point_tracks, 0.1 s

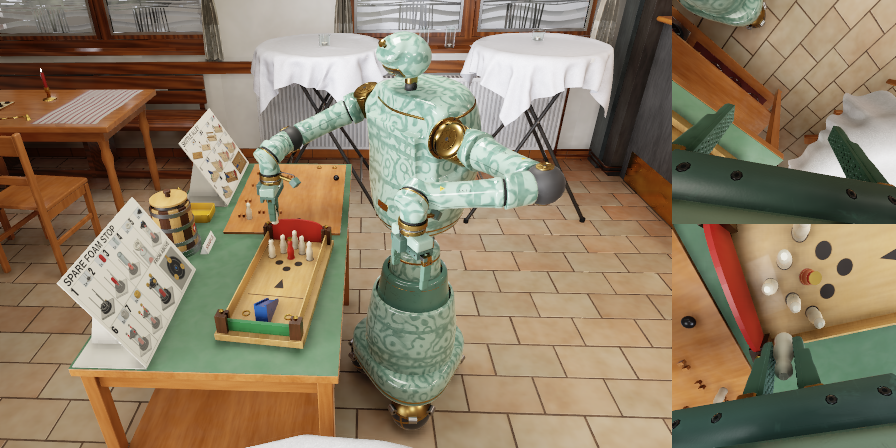R -199 -27 1623, 1 86 51, -16 51 -85, 21. L 183 119 1260, 2 86 51, 46 44 -77, 110. Base. Camera 942, -2 -86 -51
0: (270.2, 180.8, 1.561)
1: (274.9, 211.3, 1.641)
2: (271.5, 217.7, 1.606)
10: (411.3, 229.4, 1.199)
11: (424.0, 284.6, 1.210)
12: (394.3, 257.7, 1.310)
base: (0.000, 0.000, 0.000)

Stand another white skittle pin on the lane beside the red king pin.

0: (272.0, 191.5, 1.526)
1: (275.7, 224.0, 1.595)
2: (274.0, 227.3, 1.578)
10: (411.4, 229.5, 1.199)
11: (424.0, 284.7, 1.210)
12: (394.3, 257.7, 1.310)
